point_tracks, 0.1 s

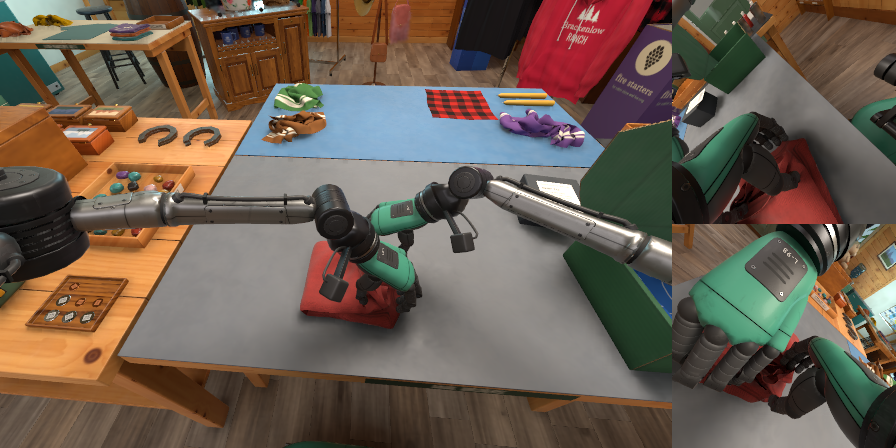R 94 58 580, -6 64 77, -99 -14 4, 50, tips 15 14 124, 21 79 125, 4 79 125, -13 80 122, -28 82 109. L 84 140 505, -6 68 73, -99 -14 5, 50, tips 15 -14 124, 21 -79 125, 4 -79 126, -13 -80 122, -27 -82 109. Base. Head 6 40. Camera 506, -1 -69 -73
0: (393.0, 212.1, 0.488)
1: (397.3, 253.5, 0.579)
2: (363.6, 248.6, 0.582)
3: (0.015, 0.014, 0.124)
4: (0.021, 0.079, 0.125)
5: (0.004, 0.079, 0.125)
6: (-0.013, 0.080, 0.122)
7: (-0.028, 0.082, 0.109)
10: (396.2, 262.3, 0.417)
11: (362.3, 298.0, 0.506)
12: (401.3, 303.9, 0.503)
13: (0.015, -0.014, 0.124)
14: (0.021, -0.079, 0.125)
15: (0.004, -0.079, 0.126)
16: (-0.013, -0.080, 0.122)
17: (-0.027, -0.082, 0.109)
base: (0.000, 0.000, 0.000)
head: (0.097, 0.701)

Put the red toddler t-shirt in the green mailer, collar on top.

0: (396.3, 209.6, 0.484)
1: (402.6, 251.6, 0.573)
2: (368.4, 247.6, 0.578)
6: (-0.013, 0.080, 0.121)
7: (-0.028, 0.082, 0.110)
10: (400.4, 259.9, 0.412)
11: (367.5, 296.9, 0.503)
12: (407.4, 301.9, 0.498)
13: (0.015, -0.013, 0.125)
16: (-0.013, -0.079, 0.122)
